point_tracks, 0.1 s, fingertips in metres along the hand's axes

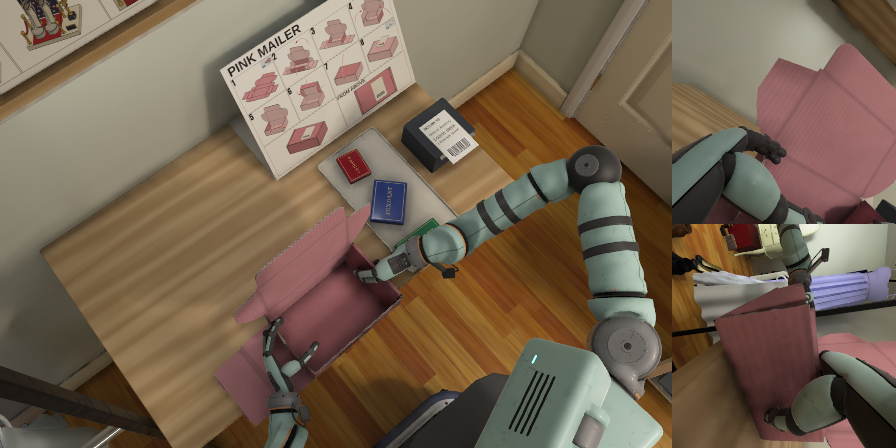R 69 92 1393, -51 -1 86, -75 49 -44, 18, tips 13 30 105, 18 62 106, 3 61 106. L -77 219 1298, 54 -75 38, 83 56 -9, 70, tips 16 1 105, 18 -82 105, 6 -81 105. Base. Camera 2222, 0 -37 -93
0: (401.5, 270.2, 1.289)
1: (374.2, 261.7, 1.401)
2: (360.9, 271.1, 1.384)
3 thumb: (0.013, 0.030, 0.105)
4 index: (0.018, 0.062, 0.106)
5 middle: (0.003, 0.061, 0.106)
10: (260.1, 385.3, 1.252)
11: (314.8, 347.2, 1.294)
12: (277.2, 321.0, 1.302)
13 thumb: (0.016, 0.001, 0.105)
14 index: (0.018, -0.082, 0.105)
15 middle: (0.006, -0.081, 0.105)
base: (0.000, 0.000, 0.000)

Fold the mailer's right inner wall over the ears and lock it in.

0: (401.7, 269.9, 1.290)
1: (371.6, 263.4, 1.398)
2: (363.8, 268.8, 1.388)
3 thumb: (0.014, 0.043, 0.100)
4 index: (0.017, 0.051, 0.104)
5 middle: (0.003, 0.054, 0.104)
10: (260.2, 385.5, 1.256)
11: (314.7, 347.4, 1.297)
12: (277.0, 321.3, 1.306)
13 thumb: (0.013, 0.002, 0.104)
15 middle: (0.003, -0.081, 0.105)
